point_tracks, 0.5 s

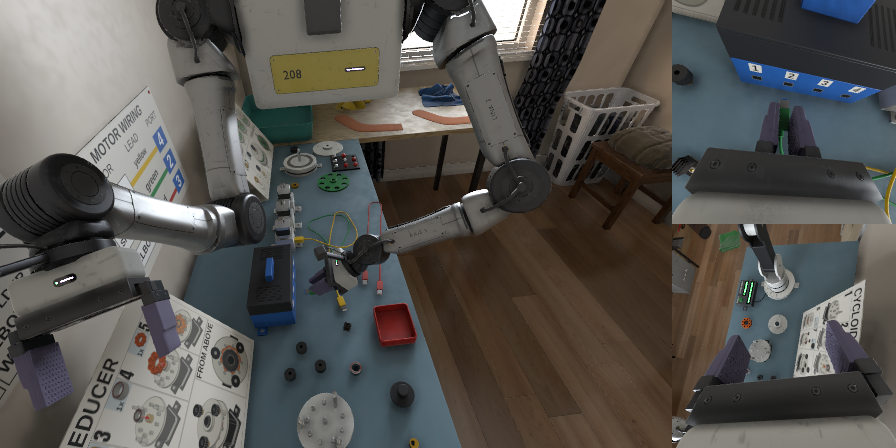R -217 135 310, 38 92 -8, -91 36 -20, 94. L -47 156 815, -76 55 33, -13 -64 75, 15. Base. Camera 1480, -5 -75 -66
0: (71.8, 247.2, 0.320)
1: (170.5, 337.4, 0.321)
2: (45.7, 390.1, 0.298)
10: (353.5, 260.3, 0.775)
11: (315.9, 279.2, 0.828)
12: (317.1, 290.1, 0.802)
base: (0.000, 0.000, 0.000)

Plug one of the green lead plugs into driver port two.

0: (71.7, 247.2, 0.320)
1: (170.5, 337.2, 0.322)
2: (45.8, 389.9, 0.298)
10: (347.5, 263.6, 0.777)
11: (310.7, 283.8, 0.827)
12: (311.1, 290.0, 0.811)
